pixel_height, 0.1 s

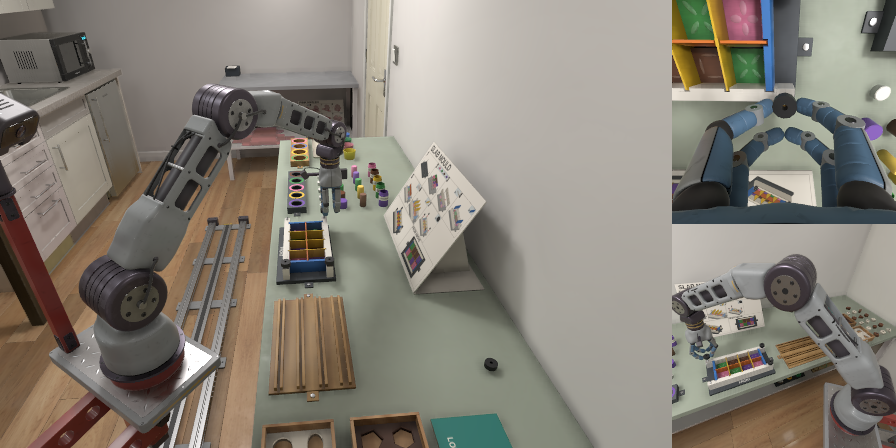R -24 626 1175, 0 100 0, -12 0 99, 22, tips 18 -18 147, 18 20 146, -18 8 143, -18 -8 143. Base. Camera 708, -1 50 86, 100 1 0

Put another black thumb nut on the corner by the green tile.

R329210072500500500485t500508497i500489497m500500500r500500500
